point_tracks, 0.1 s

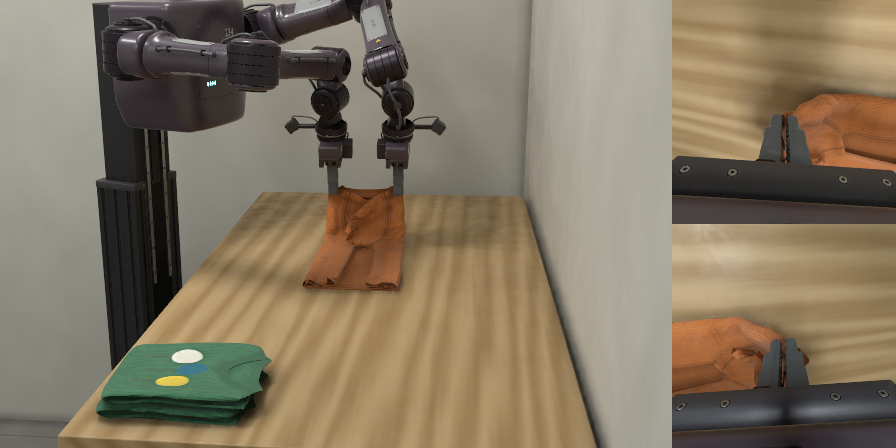R -6 -80 2031, 3 89 46, 9 -46 88, 4. L 137 -77 2009, 4 89 46, -12 47 -88, 5. Base. Camera 1393, -1 -96 -27
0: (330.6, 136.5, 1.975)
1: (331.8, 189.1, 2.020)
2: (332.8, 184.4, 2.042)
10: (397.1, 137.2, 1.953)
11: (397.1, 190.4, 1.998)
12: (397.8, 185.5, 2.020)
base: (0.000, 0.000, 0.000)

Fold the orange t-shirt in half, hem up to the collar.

0: (330.8, 136.3, 1.977)
1: (332.1, 188.5, 2.024)
2: (332.9, 184.6, 2.042)
10: (397.3, 136.9, 1.955)
11: (397.2, 190.3, 1.999)
12: (398.0, 185.1, 2.023)
base: (0.003, -0.007, 0.000)
